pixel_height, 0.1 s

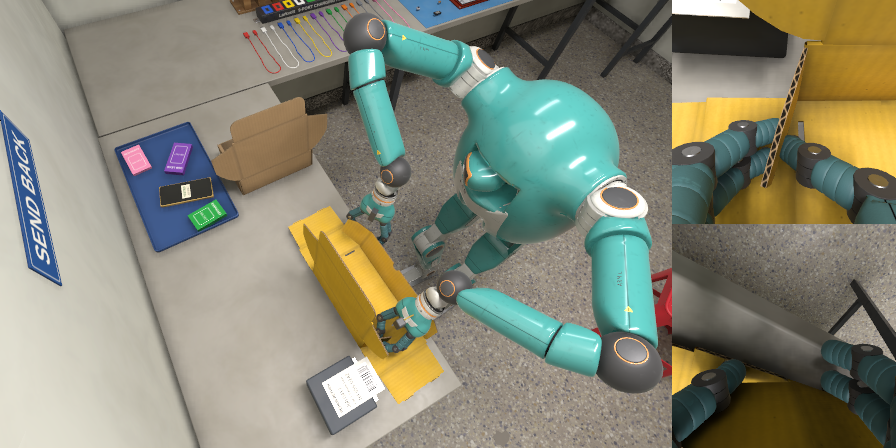R 123 931 475, -21 95 -23, 87 8 -49, 50, tips 0 -35 145, 12 33 147, -12 33 147. L 152 930 195, -57 76 -30, -48 -1 88, 0, tips 0 4 143, 12 -7 146, -12 -11 147. Base. Camera 956, 4 88 48, 100 -5 0

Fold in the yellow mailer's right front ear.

R361237027501482504504t500497501i500501500m500501500 L379342006501499497501t500479488i500519491m500522490 B500500500
